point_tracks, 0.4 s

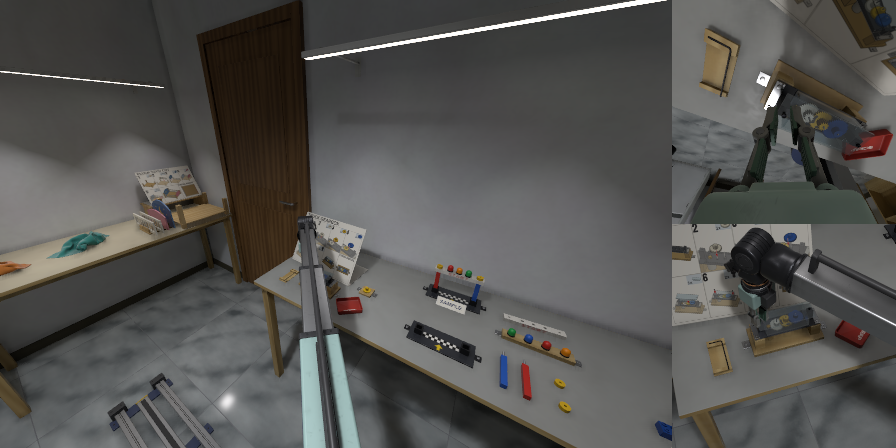R -141 206 1184, 0 92 40, 100 2 -6, 16. Camera 771, 0 -92 -40
0: (305.8, 242.9, 1.135)
1: (303.5, 263.8, 1.185)
2: (310.6, 264.1, 1.182)

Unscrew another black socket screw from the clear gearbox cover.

0: (305.7, 242.1, 1.134)
1: (303.9, 262.9, 1.185)
2: (310.1, 263.7, 1.179)
